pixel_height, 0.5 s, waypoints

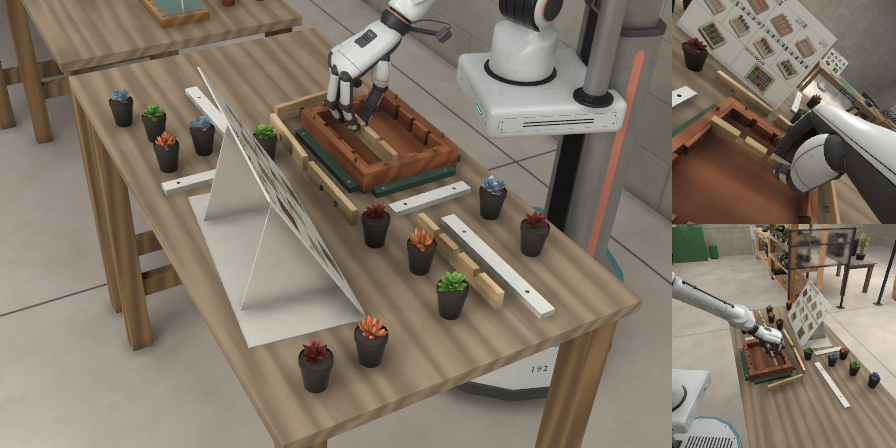R 55 851 1495, -5 100 -1, -89 -5 -46, 5, tips 22 52 176, 34 78 178, 9 78 177, -14 60 79, -31 59 73. Base. Camera 914, 1 60 80, 100 -1 0

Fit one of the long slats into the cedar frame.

R356125047500500500495t504528489i497485494m499486493r500500500l501500501
